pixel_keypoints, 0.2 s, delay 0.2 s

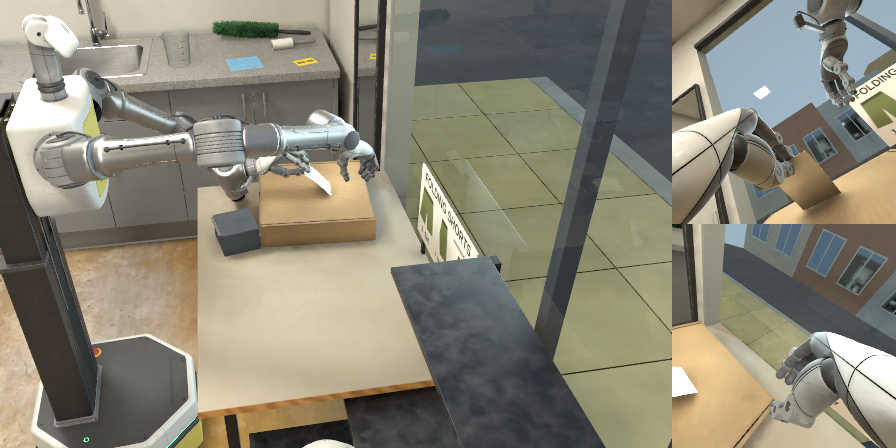R 53 -139 1808, -5 70 71, 90 -27 34, 32, tips 15 26 134, 25 75 136, 7 75 135, -12 76 131. L -95 -167 1977, 89 30 34, -44 79 43, 0, tips 18 -45 133, 26 -55 136, 7 -57 135, -11 -68 131. Base. Camera 1139, 0 -82 -57

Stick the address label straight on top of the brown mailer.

R521374500508428499527420501t500499500i500500500m500501500 L429403503463429504466422505t499473487i495519491m499509495r500500500 B500500500
